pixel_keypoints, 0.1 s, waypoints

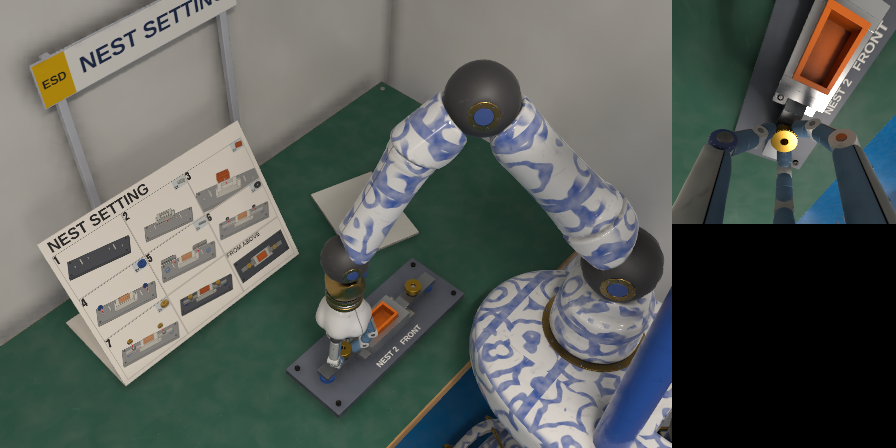R 12 216 1348, -1 66 76, 65 58 -50, 22, tips 0 -18 146, 18 9 146, -17 10 146. Base. Camera 1214, 0 -66 -75

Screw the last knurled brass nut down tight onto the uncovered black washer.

R507624499507673498505693500t500515493i480491489m521488488 B499501500
